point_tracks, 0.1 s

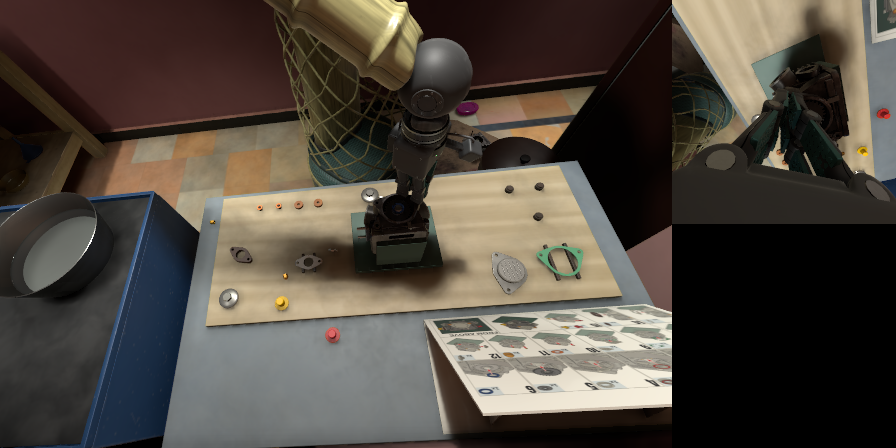R 141 -64 582, 10 47 88, -58 75 -33, 4. Camera 670, -10 -47 -87
0: (420.0, 142.9, 0.477)
1: (414.7, 183.5, 0.586)
2: (408.2, 192.7, 0.578)

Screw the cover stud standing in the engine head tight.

0: (420.5, 142.4, 0.477)
1: (415.2, 184.2, 0.584)
2: (408.5, 191.1, 0.579)
